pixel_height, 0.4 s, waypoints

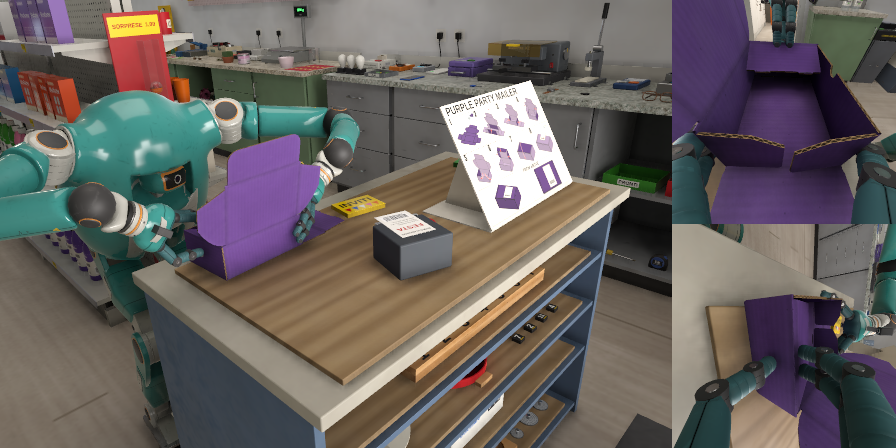R -292 437 918, 53 62 59, 42 -79 45, 22, tips 0 -17 145, 12 22 147, -12 22 146. L -157 466 1060, -62 52 -59, -69 -1 72, 126, tips 0 82 142, 12 -79 143, -12 -76 145. Base. Camera 513, -2 41 91, 100 5 0

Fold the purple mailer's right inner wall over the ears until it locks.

R203243072485501515487t500501500i500498499m500497500 L276224046500500500500t500498501i500501501m500499500 B500500500
